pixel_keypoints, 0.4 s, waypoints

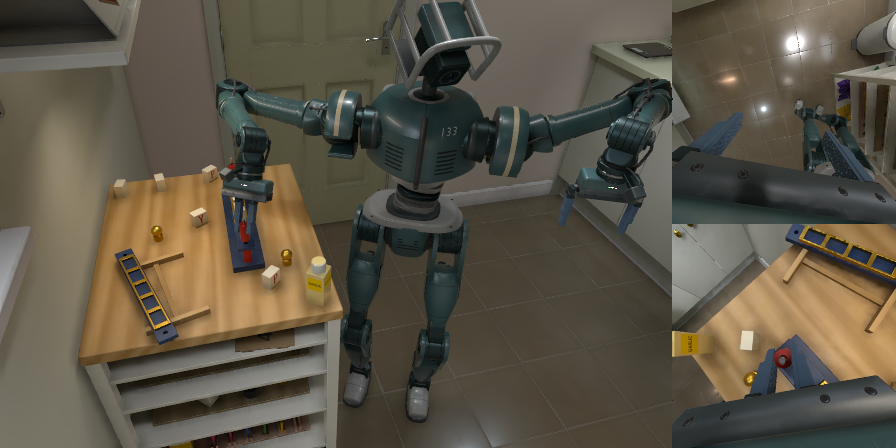R -221 9 1193, -13 97 21, -97 -17 19, 19. L 550 -2 1064, -2 79 61, -98 -14 15, 110. Base. Camera 1845, 2 -79 -61

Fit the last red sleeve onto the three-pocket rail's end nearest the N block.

R414438507412511509404509505 L773426500 B500500500
